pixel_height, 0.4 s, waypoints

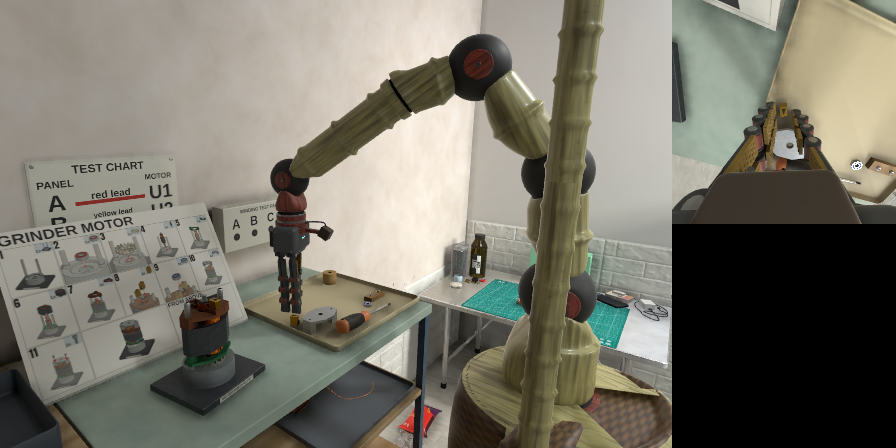R -95 378 875, 1 100 0, 30 0 95, 23. Camera 440, 0 22 97, 100 0 0

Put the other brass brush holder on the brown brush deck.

R293309039499499500500
